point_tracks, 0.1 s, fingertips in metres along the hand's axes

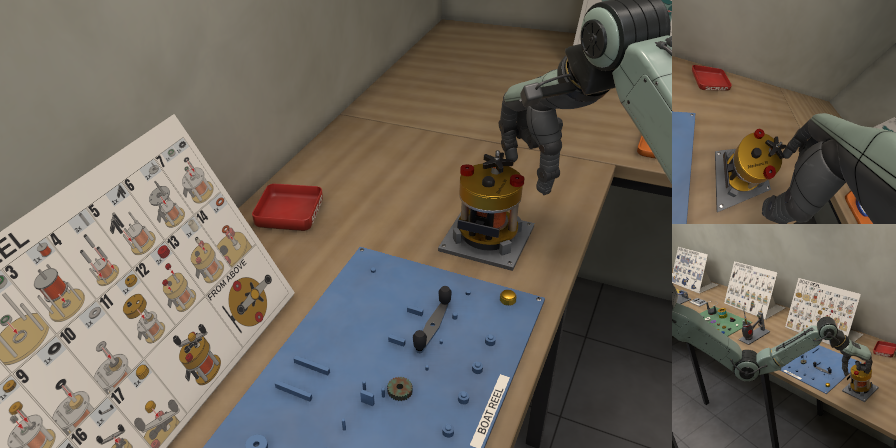R 269 -83 920, 8 80 59, -28 -55 78, 45, tips 19 10 149, 20 97 150, 8 52 90, -13 49 80. Base. Camera 635, -8 -80 -60
0: (534.9, 85.1, 0.848)
1: (538.1, 175.4, 0.894)
2: (514.4, 153.1, 0.945)
3 thumb: (0.019, 0.010, 0.149)
4 index: (0.020, 0.097, 0.150)
5 middle: (0.008, 0.052, 0.090)
6 ring: (-0.013, 0.049, 0.080)
base: (0.000, 0.000, 0.000)

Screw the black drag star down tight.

0: (533.0, 81.6, 0.848)
1: (536.2, 172.0, 0.894)
2: (512.5, 149.8, 0.945)
4 index: (0.020, 0.098, 0.150)
